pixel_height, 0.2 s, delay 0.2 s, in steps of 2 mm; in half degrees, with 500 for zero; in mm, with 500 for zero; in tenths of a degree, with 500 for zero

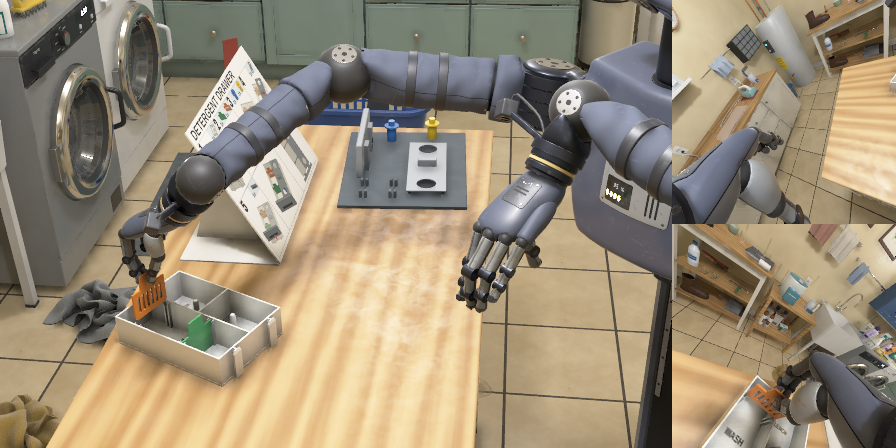R -342 901 1382, -6 100 2, -90 -6 43, 0, tips 16 39 124, 24 54 125, 7 51 126, -10 43 56, -22 42 51. L 174 706 1053, 0 100 0, 80 0 61, 96, tips 15 12 123, 21 -106 124, 4 -106 125, -13 -107 122, -28 -104 102. Base. Camera 1909, -2 51 86, 100 4 0

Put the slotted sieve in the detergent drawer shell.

R146279498500500500500t498510496i499495498m499494497r500500500l500500500 L500275601500500500500 B500500500
